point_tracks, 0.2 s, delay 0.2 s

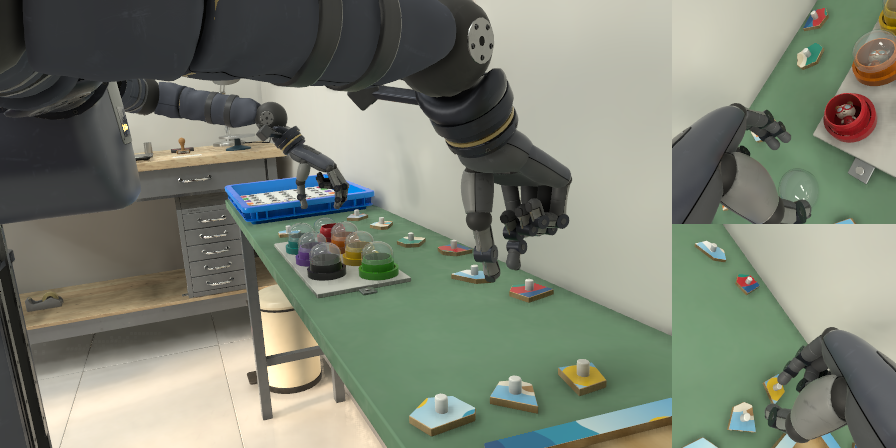R 160 35 527, 8 97 22, 74 -20 64, 12, tips 15 28 124, 15 66 125, 7 44 74, -10 41 66, -21 39 60. L -34 -48 1248, 8 97 22, -97 2 25, 64, tips 15 -8 125, 24 -86 126, 6 -86 125, -10 -40 66, -21 -40 60. Base. Camera 301, -8 -97 -22
0: (500.8, 133.5, 0.500)
1: (492.8, 264.2, 0.516)
2: (511.0, 255.9, 0.537)
3: (0.015, 0.028, 0.124)
4: (0.015, 0.066, 0.125)
5: (0.007, 0.044, 0.074)
6: (-0.010, 0.041, 0.066)
7: (-0.021, 0.039, 0.060)
10: (315.6, 148.7, 1.221)
11: (302.4, 202.2, 1.258)
12: (337.8, 201.2, 1.237)
13: (0.015, -0.008, 0.125)
14: (0.024, -0.086, 0.126)
15: (0.006, -0.086, 0.125)
16: (-0.010, -0.040, 0.066)
17: (-0.021, -0.040, 0.060)
base: (0.000, 0.000, 0.000)

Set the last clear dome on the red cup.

0: (500.9, 133.6, 0.500)
1: (492.7, 264.4, 0.516)
2: (511.2, 255.9, 0.537)
3: (0.015, 0.028, 0.125)
6: (-0.010, 0.041, 0.067)
10: (318.4, 148.7, 1.243)
11: (305.0, 201.5, 1.278)
12: (340.6, 200.1, 1.262)
13: (0.015, -0.007, 0.125)
15: (0.006, -0.087, 0.125)
16: (-0.010, -0.040, 0.067)
